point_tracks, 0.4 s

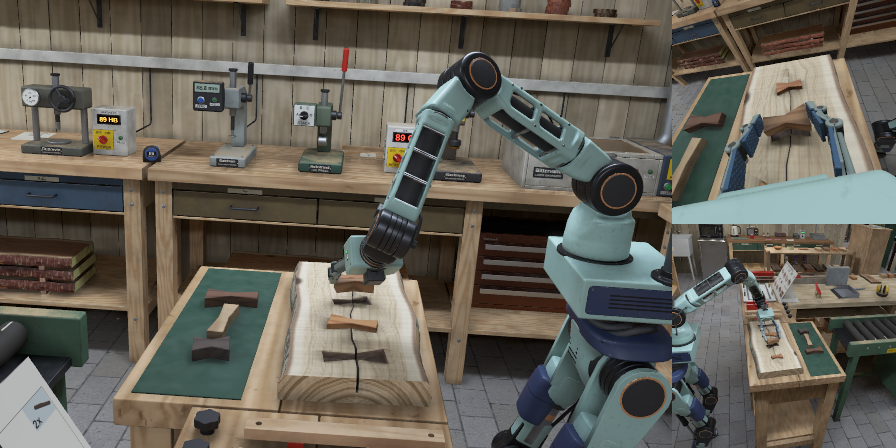R 39 105 1373, -19 32 93, 98 0 20, 75. Base. Camera 1477, 6 -96 -29
0: (367.8, 259.0, 1.261)
1: (331.1, 275.0, 1.364)
2: (376.5, 274.2, 1.383)
base: (0.000, 0.000, 0.000)

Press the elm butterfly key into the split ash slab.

0: (368.3, 259.0, 1.265)
1: (332.9, 277.3, 1.365)
2: (373.4, 277.6, 1.384)
